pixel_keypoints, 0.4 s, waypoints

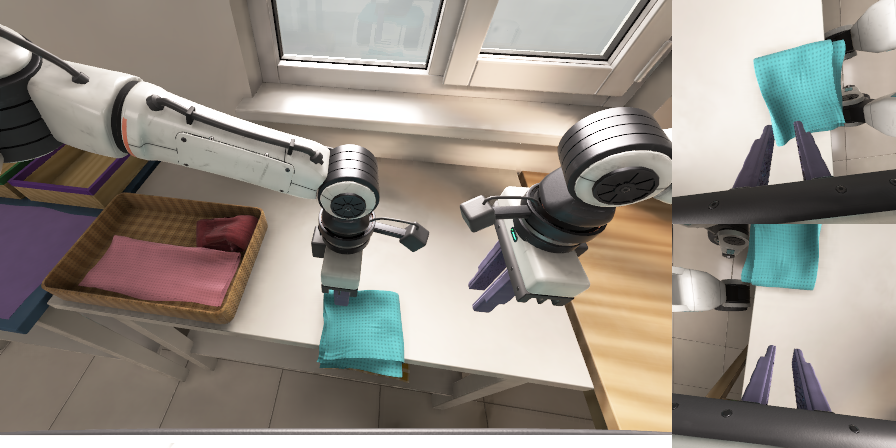R 221 107 430, 0 62 79, 11 -78 61, 24. L 13 115 502, 0 61 79, -14 78 -61, 30. Base. Head 0 52. Camera 1295, 0 -61 -79

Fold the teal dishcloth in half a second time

R684540499646624500640584500 L535594531527658523529615528 B500500500 E500500
